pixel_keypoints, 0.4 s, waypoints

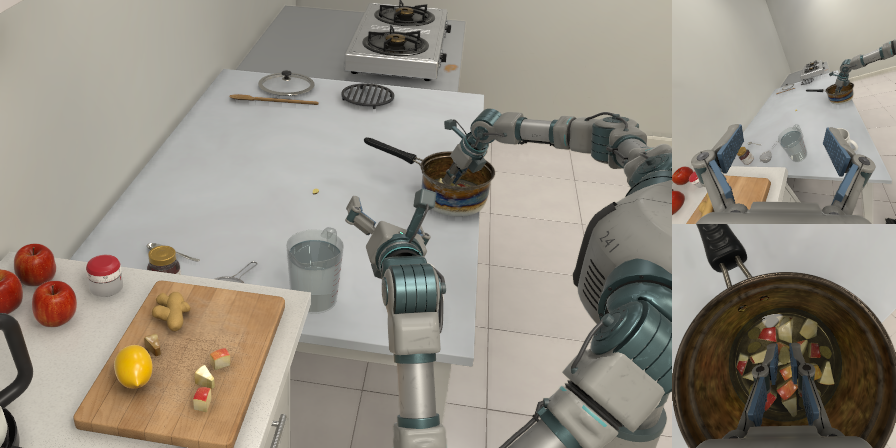R 306 -119 2062, -29 55 78, 79 -32 52, 15. L 75 -16 1230, -12 -48 87, 89 33 30, 96. Base. Camera 1828, 3 -84 -54

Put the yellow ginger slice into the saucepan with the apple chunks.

R633393502610437503617433501 B500500500
